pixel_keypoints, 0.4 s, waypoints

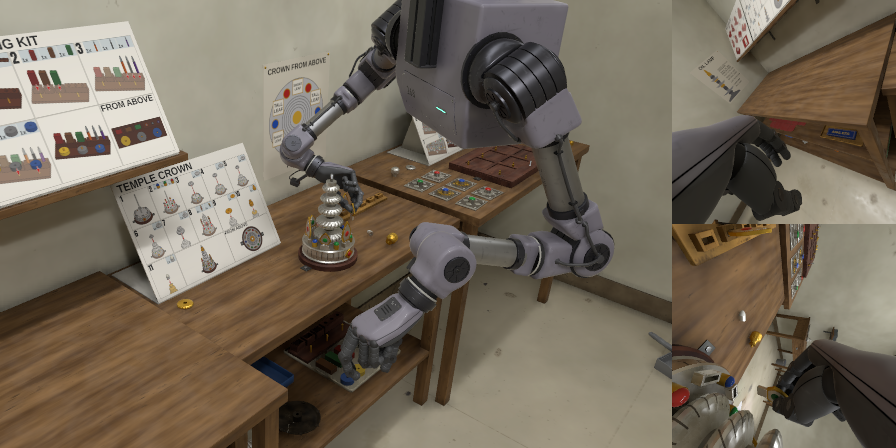R 43 -46 1753, 39 83 -40, 86 -17 48, 0, tips 15 39 124, 21 55 125, 5 53 125, -12 43 56, -28 40 51. L 56 237 1067, -8 92 38, 95 -5 32, 40, tips 15 -19 124, 23 -75 125, 5 -74 125, -11 -40 66, -27 -38 59. Base. Camera 888, 5 -89 -45

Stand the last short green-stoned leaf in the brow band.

R499433505507487501517486502t502510497i500495498m500495498r500500500l500500500 L540617500551708500515714499t500500500r500500500l500500499 B500500500
